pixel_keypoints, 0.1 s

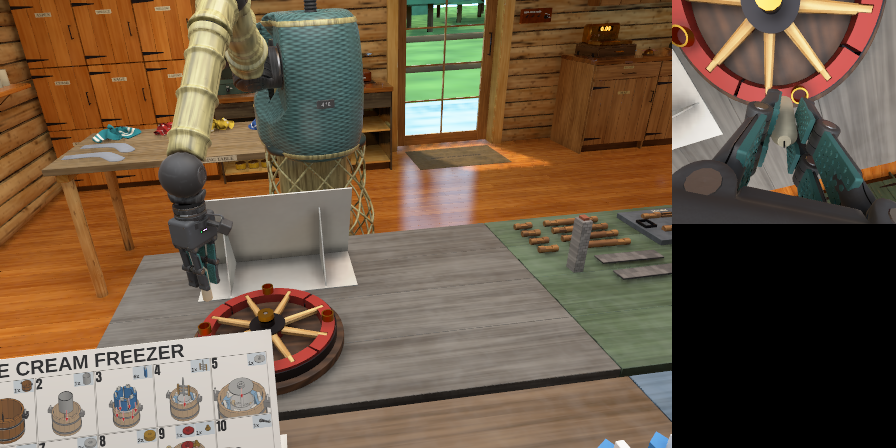R -282 113 1013, 5 90 44, -48 41 -78, 18. Base. Camera 696, -5 -90 -43

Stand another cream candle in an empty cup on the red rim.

R353531500369599496358611501 B500500500
